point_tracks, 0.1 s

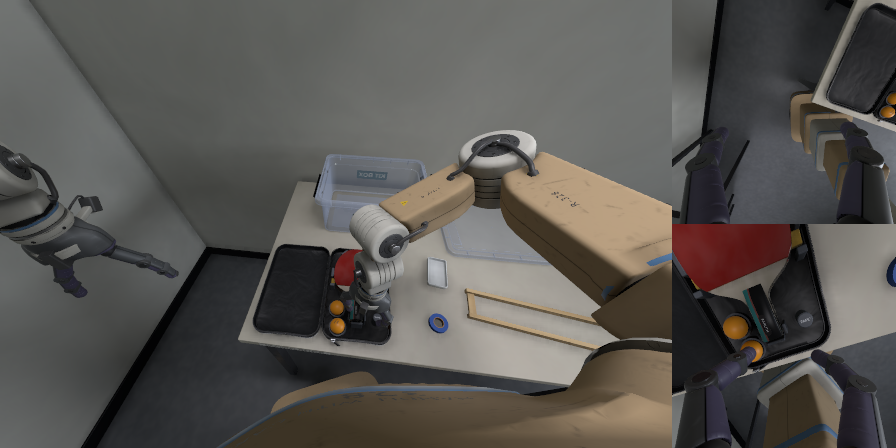R 72 229 567, 0 67 75, 88 35 -31, 64, tips 0 -41 146, 0 40 147. L -383 105 408, 0 67 74, 97 -19 18, 126, tips 0 75 146, 0 -74 147. Base. Head -15 48. Camera 1456, 0 -67 -74
0: (369.0, 293.0, 0.478)
1: (348.5, 305.8, 0.580)
2: (379.2, 321.7, 0.554)
3: (0.000, -0.041, 0.146)
4: (0.000, 0.040, 0.147)
10: (65.8, 240.3, 0.319)
11: (168.4, 271.5, 0.421)
12: (77.6, 290.3, 0.395)
13: (0.000, 0.075, 0.146)
14: (0.000, -0.074, 0.147)
base: (0.000, 0.000, 0.000)
head: (-0.260, 0.836)

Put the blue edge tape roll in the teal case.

0: (396.6, 292.0, 0.480)
1: (371.0, 304.1, 0.584)
2: (403.7, 321.5, 0.555)
3: (0.000, -0.042, 0.146)
4: (0.000, 0.042, 0.147)
10: (66.5, 240.1, 0.319)
11: (168.9, 271.3, 0.421)
12: (78.1, 290.1, 0.395)
